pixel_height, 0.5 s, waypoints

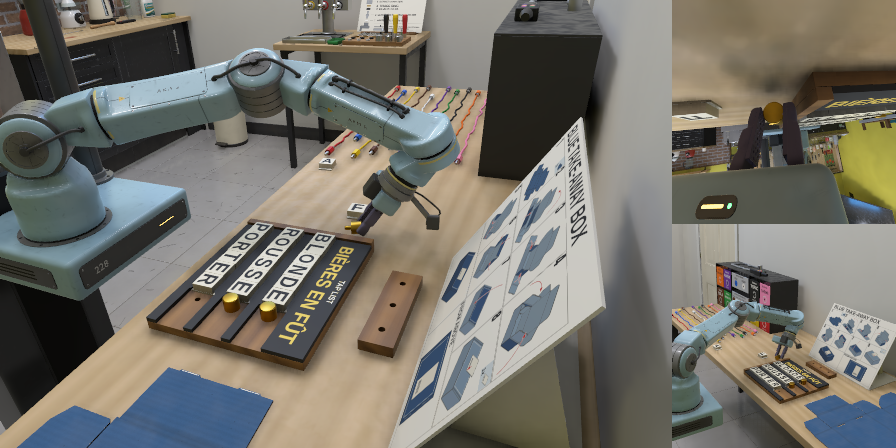R 34 439 759, -57 82 2, -3 0 -100, 22. Base. Camera 473, -2 49 87, 100 4 0

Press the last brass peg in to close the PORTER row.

R340220068502474468478 B500500500
